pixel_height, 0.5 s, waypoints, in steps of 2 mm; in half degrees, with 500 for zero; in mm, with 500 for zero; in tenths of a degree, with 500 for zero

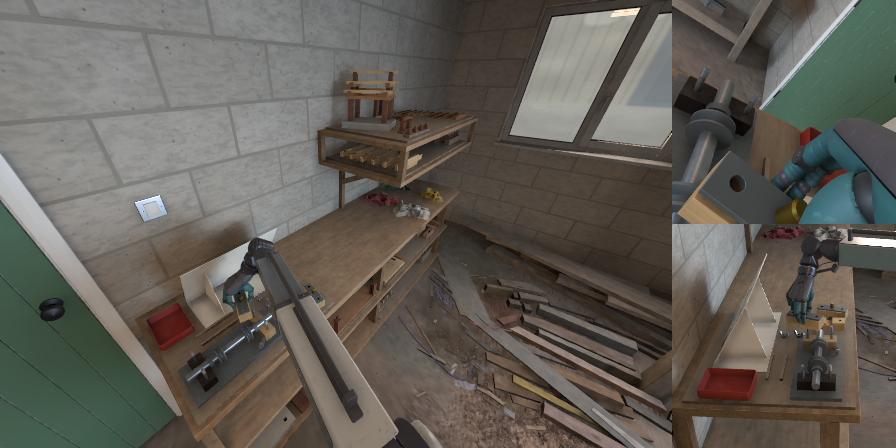R -353 716 599, -1 100 -1, -88 -1 -48, 39, tips 15 16 122, 24 69 123, 6 70 123, -8 29 64, -17 31 57. Base. Camera 1685, 0 53 85, 100 0 0

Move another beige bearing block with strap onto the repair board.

R269283459501532499486t502523495i498487498m499488497r500500499l501500501 B500500500
